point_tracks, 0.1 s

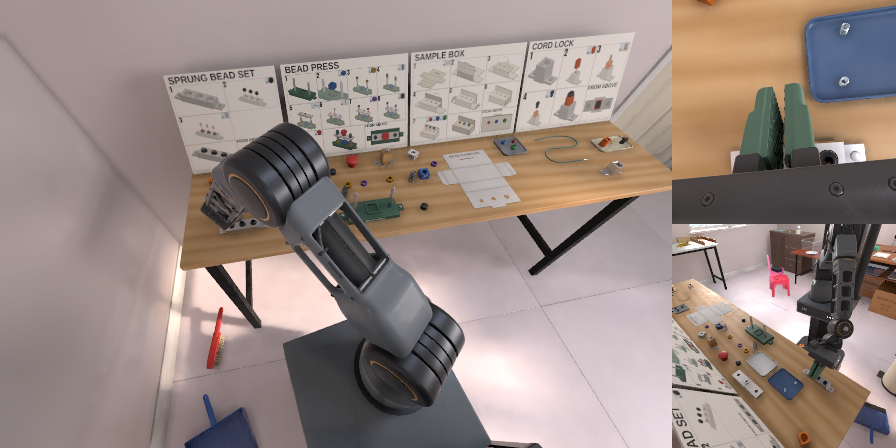R -281 -67 813, -17 -19 97, 97 -19 13, 6. Camera 703, 0 -58 -81
0: (228.3, 204.6, 0.697)
1: (231.6, 200.1, 0.812)
2: (241.0, 198.5, 0.815)

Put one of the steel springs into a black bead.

0: (218.4, 210.5, 0.683)
1: (223.2, 207.5, 0.798)
2: (232.3, 205.7, 0.802)
